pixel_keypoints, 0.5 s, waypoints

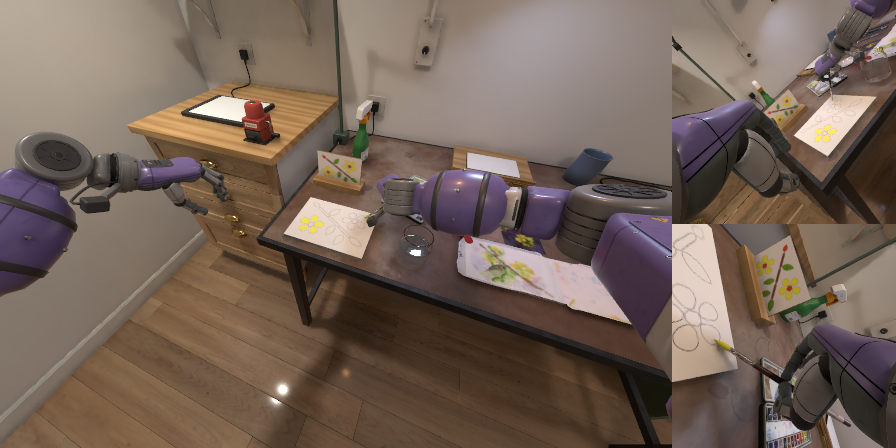R 173 -64 694, 44 35 83, -32 -80 51, 0, tips 17 37 106, 19 54 108, 6 45 63, -10 43 56. L -272 -47 505, 20 52 83, -69 68 -26, 32, tips 15 -23 124, 21 -70 126, 4 -70 125, -13 -71 122. Base. Camera 522, 0 -69 -72

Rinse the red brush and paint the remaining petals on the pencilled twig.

R541437501t502511495i503487490m500500500r500500500 Lt500500500m500500500r500500500
